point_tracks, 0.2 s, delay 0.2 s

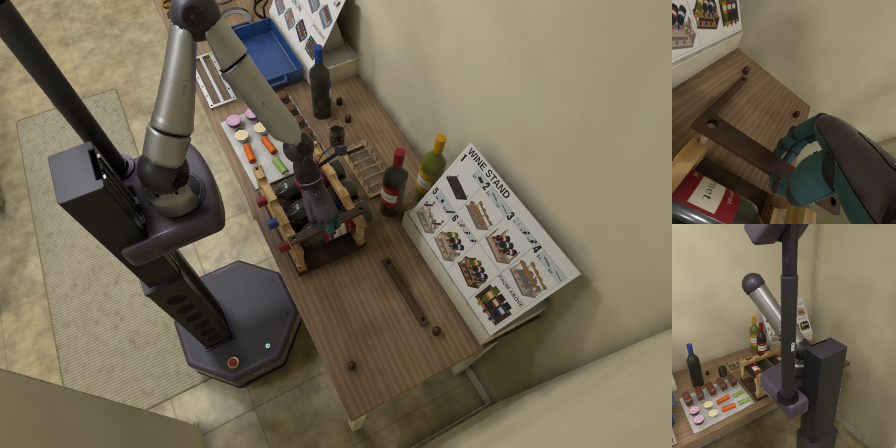R -21 -2 1187, 2 49 87, 44 78 -45, 19, tips 15 29 124, 24 63 126, 6 63 125, -10 42 56, -22 42 51. Base. Camera 1255, -2 -49 -87
0: (325.3, 198.7, 1.082)
1: (324.1, 216.9, 1.195)
2: (330.4, 228.0, 1.178)
3: (0.015, 0.029, 0.124)
4: (0.024, 0.063, 0.126)
5: (0.006, 0.063, 0.125)
6: (-0.010, 0.042, 0.056)
7: (-0.022, 0.042, 0.051)
base: (0.000, 0.000, 0.000)

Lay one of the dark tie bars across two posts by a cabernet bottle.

0: (325.6, 200.5, 1.091)
1: (325.3, 220.2, 1.202)
2: (329.3, 227.0, 1.191)
3: (0.017, 0.049, 0.118)
4: (0.022, 0.054, 0.122)
5: (0.006, 0.053, 0.121)
6: (-0.011, 0.043, 0.055)
7: (-0.021, 0.042, 0.051)
